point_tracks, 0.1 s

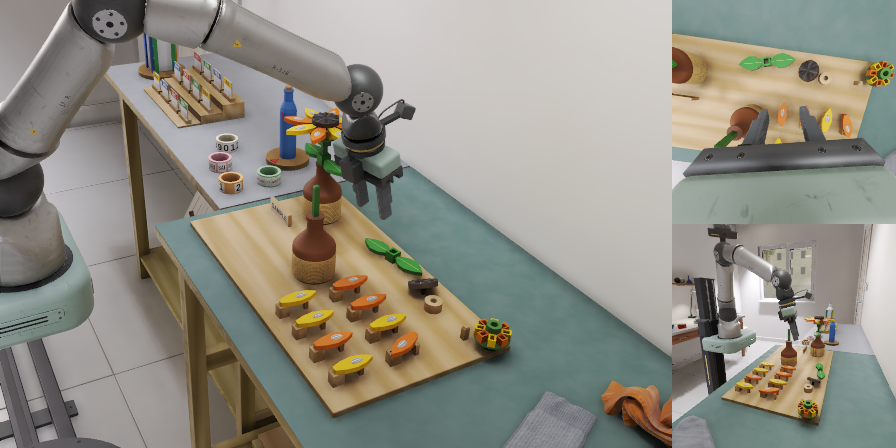R 63 -33 1266, 14 74 65, 67 41 -62, 44. Base. Camera 816, 5 -85 -52
0: (364.4, 145.7, 1.187)
1: (359.5, 196.1, 1.285)
2: (386.3, 211.2, 1.246)
base: (0.000, 0.000, 0.000)

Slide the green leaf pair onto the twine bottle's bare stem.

0: (368.4, 148.2, 1.205)
1: (363.4, 197.7, 1.304)
2: (389.8, 212.7, 1.264)
